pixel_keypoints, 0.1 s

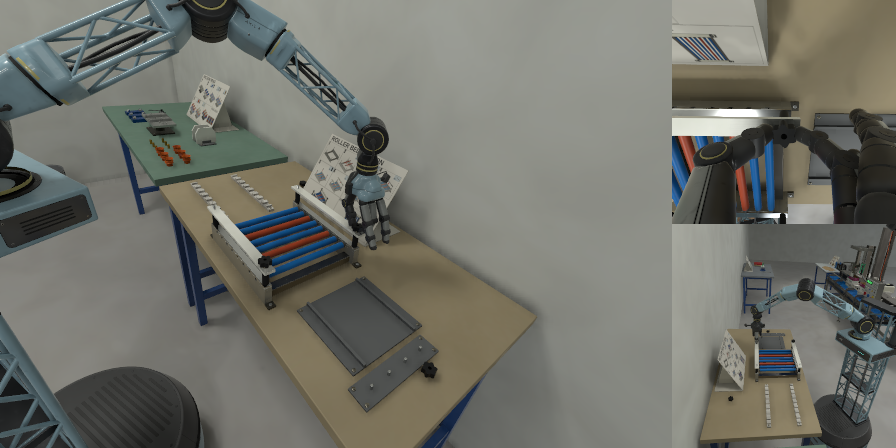R 67 1 990, -10 84 54, 59 48 -64, 24, tips 0 -25 175, 30 94 177, 0 23 178, -30 103 173. Base. Camera 1519, 10 -84 -53

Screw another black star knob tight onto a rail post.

R526446499518495496523502503t500523491i500500500m500466484r500504497 B500500500
